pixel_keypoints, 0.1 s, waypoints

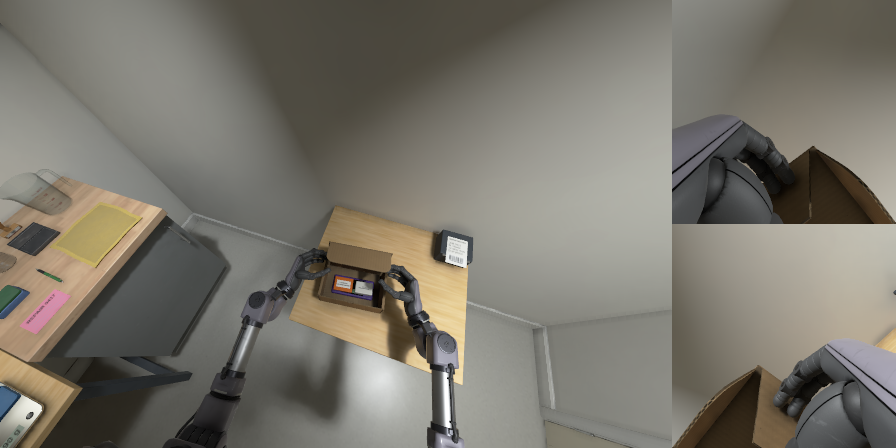R 161 164 711, -84 -47 27, 54 -73 42, 38, tips 15 21 124, 23 74 126, 5 74 125, -13 73 121, -33 73 110. L -34 126 733, 99 -15 8, 17 85 -49, 38, tips 15 -21 125, 23 -74 126, 5 -74 125, -13 -72 122, -33 -73 110. Base. Head 12 60. Camera 875, 0 -50 -87

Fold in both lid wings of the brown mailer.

R595599513554593493559563503t500497500i500500499m500501500r500502500l499503500 L446553519481570499482540506t500502499i500499500m500499501r500497500l499497500 B501501500 E498500
